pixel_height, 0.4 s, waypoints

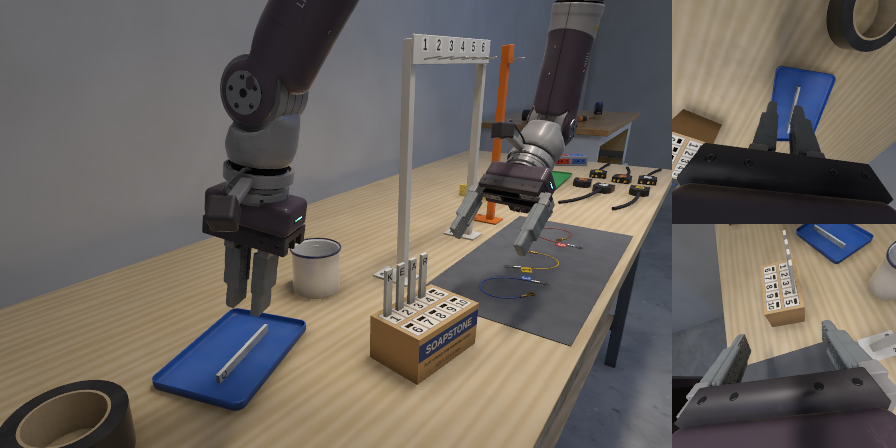R 223 241 639, -56 65 -52, -67 2 74, 94. L -101 240 456, -16 99 6, -92 -17 35, 20. Camera 370, -1 32 95, 100 2 0

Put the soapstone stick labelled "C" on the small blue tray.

done
